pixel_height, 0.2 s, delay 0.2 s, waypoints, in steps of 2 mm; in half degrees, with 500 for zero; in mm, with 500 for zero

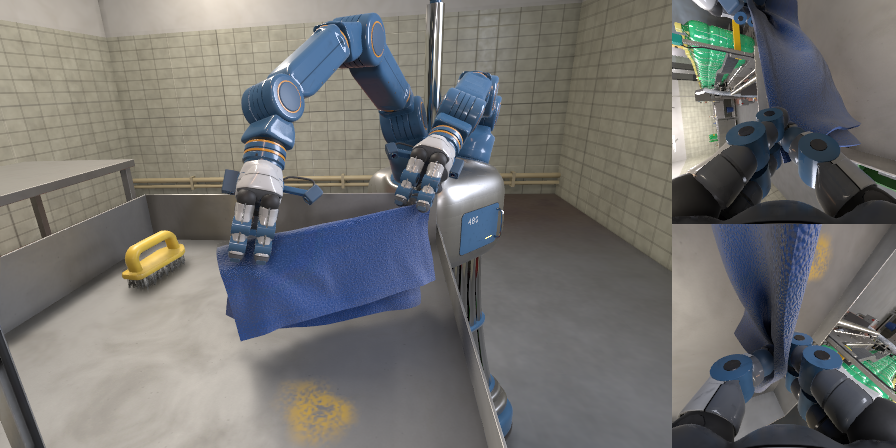R -124 195 490, -14 83 -55, 28 -50 -82, 0, tips 0 -13 116, 16 7 119, -17 7 119. L 113 166 585, -49 54 -68, 9 81 58, 0, tips 0 4 115, 17 -5 118, -20 -10 120. Camera 1275, -1 32 95, 100 4 0

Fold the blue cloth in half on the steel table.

R250228550501501500500t500510494i499493496m501494496 L411185564508499502500t500491494i499507496m505513494
